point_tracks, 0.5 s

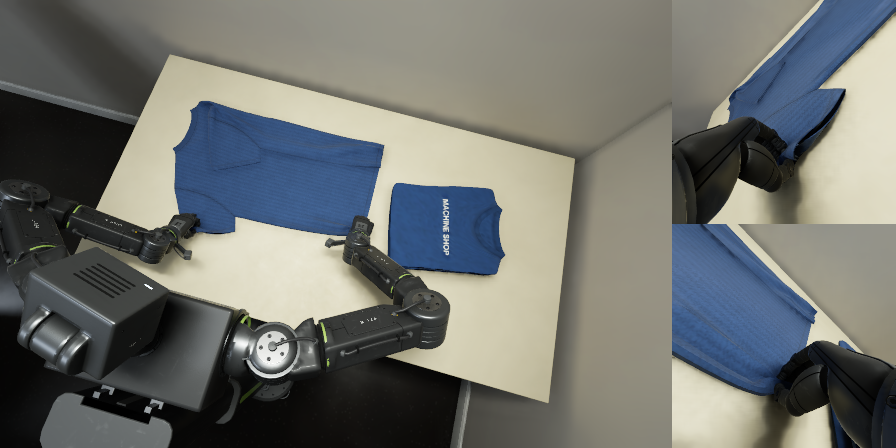R 64 22 1183, -3 26 96, 27 -93 26, 4, tips 15 38 99, 17 53 103, 3 56 103, -11 56 102, -23 58 92. L -448 21 1169, -3 27 96, -27 93 -26, 4, tips 15 -38 99, 17 -52 103, 4 -56 103, -11 -58 102, -23 -59 92. Base. Camera 1156, 3 -27 -96
0: (358.2, 219.7, 1.067)
1: (354.0, 233.5, 1.180)
2: (355.9, 226.5, 1.186)
3: (0.015, 0.038, 0.099)
4: (0.017, 0.053, 0.103)
5: (0.003, 0.056, 0.103)
6: (-0.011, 0.056, 0.102)
7: (-0.023, 0.058, 0.092)
10: (179.0, 219.1, 1.054)
11: (192.0, 233.1, 1.166)
12: (194.8, 226.1, 1.172)
13: (0.015, -0.038, 0.099)
14: (0.017, -0.052, 0.103)
15: (0.004, -0.056, 0.103)
16: (-0.011, -0.058, 0.102)
17: (-0.023, -0.059, 0.092)
base: (0.000, 0.000, 0.000)

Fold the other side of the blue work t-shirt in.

0: (358.9, 218.1, 1.070)
1: (354.8, 231.5, 1.183)
2: (356.4, 225.8, 1.189)
3: (0.014, 0.040, 0.100)
4: (0.017, 0.047, 0.103)
5: (0.003, 0.050, 0.104)
6: (-0.011, 0.049, 0.102)
7: (-0.023, 0.051, 0.092)
10: (179.9, 217.2, 1.055)
11: (193.0, 230.8, 1.168)
12: (195.3, 225.0, 1.174)
13: (0.015, -0.042, 0.098)
14: (0.017, -0.044, 0.102)
15: (0.004, -0.051, 0.103)
16: (-0.011, -0.050, 0.102)
17: (-0.023, -0.052, 0.092)
